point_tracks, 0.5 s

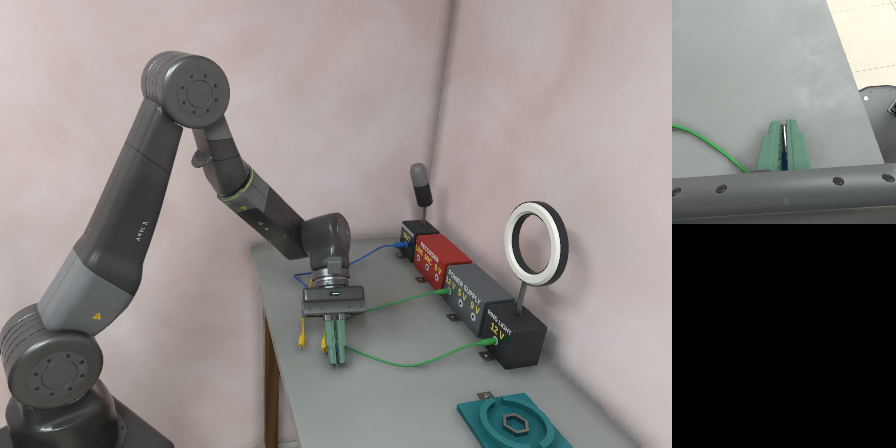R 1 232 837, 8 95 -32, -98 2 -19, 5. Base. Camera 1373, 6 -92 -39
0: (330.8, 288.0, 0.875)
1: (342.7, 355.5, 0.839)
2: (328.7, 356.5, 0.834)
base: (0.000, 0.000, 0.000)

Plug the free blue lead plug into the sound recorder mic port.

0: (335.0, 294.6, 0.852)
1: (346.3, 364.3, 0.816)
2: (334.7, 365.2, 0.813)
